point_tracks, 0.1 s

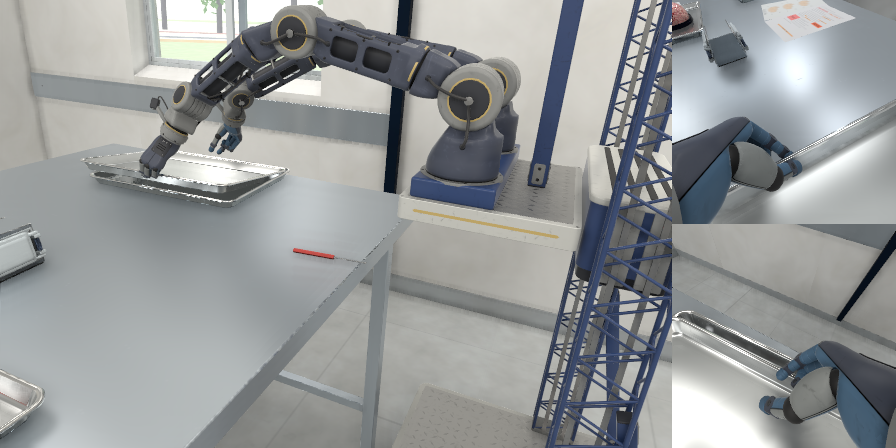R -354 -220 1462, -66 73 20, 34 5 94, 15, tips 12 20 105, 13 58 105, 5 36 63, -8 34 56. L -461 -124 1217, -42 53 74, 37 -65 67, 0, tips 14 -34 103, 14 -44 104, 5 -38 53, -9 -36 47. Camera 436, 4 -92 -38
0: (240.3, 117.4, 1.438)
1: (211.8, 147.6, 1.446)
2: (218.5, 149.8, 1.478)
3: (0.012, 0.020, 0.105)
4: (0.013, 0.058, 0.105)
5: (0.005, 0.036, 0.063)
6: (-0.008, 0.034, 0.056)
10: (154.7, 140.9, 1.128)
11: (149.9, 170.3, 1.223)
12: (144.9, 175.0, 1.210)
13: (0.014, -0.034, 0.103)
14: (0.014, -0.044, 0.104)
15: (0.005, -0.038, 0.053)
16: (-0.009, -0.036, 0.047)

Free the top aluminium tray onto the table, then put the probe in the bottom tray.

0: (240.4, 119.5, 1.441)
1: (212.0, 149.6, 1.449)
2: (218.6, 151.7, 1.482)
3: (0.012, 0.021, 0.104)
4: (0.012, 0.058, 0.105)
10: (148.4, 140.9, 1.110)
11: (144.4, 170.1, 1.206)
12: (139.3, 175.0, 1.193)
13: (0.017, -0.064, 0.085)
14: (0.021, -0.014, 0.083)
15: (0.005, -0.037, 0.053)
